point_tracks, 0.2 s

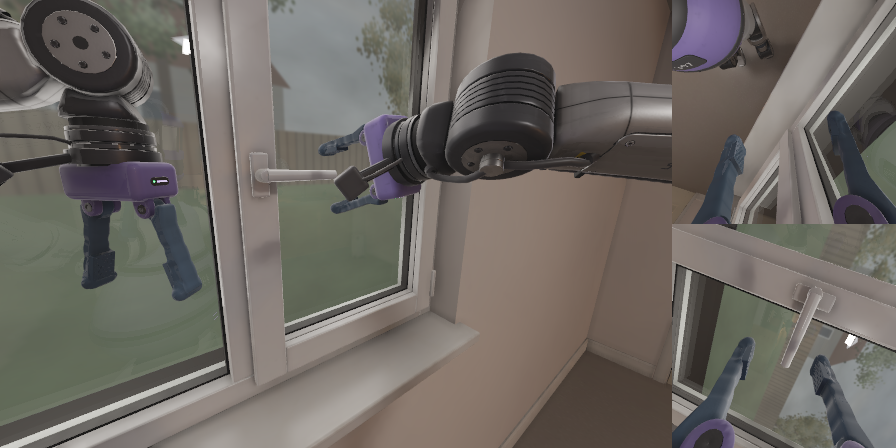R 1 -68 359, -60 6 80, -21 -97 -8, 70. L -209 60 262, 0 98 22, -98 -5 20, 100. Camera 1428, 0 -98 -22
0: (403.2, 153.7, 0.263)
1: (342.3, 207.0, 0.363)
2: (329.6, 146.3, 0.355)
10: (118.4, 163.5, 0.235)
11: (96.5, 273.8, 0.274)
12: (188.2, 284.2, 0.249)

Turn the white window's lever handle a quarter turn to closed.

0: (376.8, 166.4, 0.285)
1: (324.6, 202.3, 0.390)
2: (320.0, 143.8, 0.375)
10: (119.3, 163.5, 0.236)
11: (97.3, 273.7, 0.274)
12: (188.9, 283.9, 0.250)
